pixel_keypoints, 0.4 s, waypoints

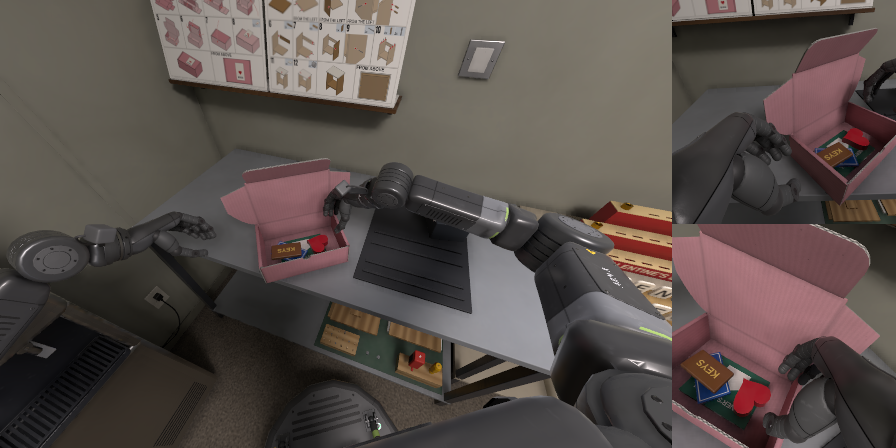R -9 -10 621, -34 71 61, -41 -70 59, 51, tips 15 14 124, 21 80 126, 4 80 126, -12 80 121, -28 81 109. L -301 45 517, 57 46 67, -3 84 -55, 31, tips 16 -26 123, 21 -70 125, 4 -72 125, -13 -73 121, -28 -75 109. Base. Head -12 44. Camera 1382, 1 -68 -73

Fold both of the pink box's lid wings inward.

R544430532518489511512470495t500506500i500492500m500492500r500493500l500494500 L300480512363523509366493517t499504501i500498500m500500501r500500500l500500500 B500500500
